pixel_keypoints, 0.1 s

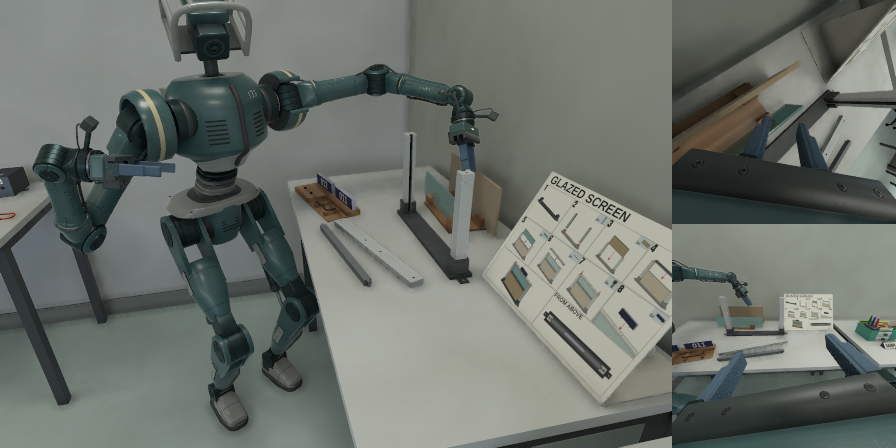R -360 -113 913, 99 4 14, 13 18 -98, 110. L 385 -165 1274, 10 99 -8, -61 0 -79, 36. Base. Camera 608, -5 -90 -43

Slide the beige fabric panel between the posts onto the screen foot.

R266412500 L629344517626403528638404519 B500500500
